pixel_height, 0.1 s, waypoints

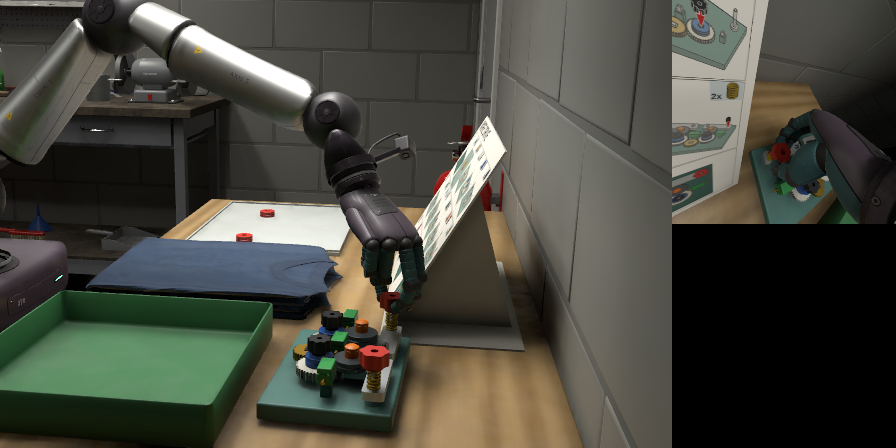R 76 327 967, 0 100 2, 58 1 -82, 24, tips 16 28 124, 24 66 125, 6 66 125, -10 40 58, -21 40 53. Base. Camera 412, 0 24 97, 100 -2 0

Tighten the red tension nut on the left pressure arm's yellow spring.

R392294087497570500486t500512497i499494499m500493498r499501499l500500499 B500500500
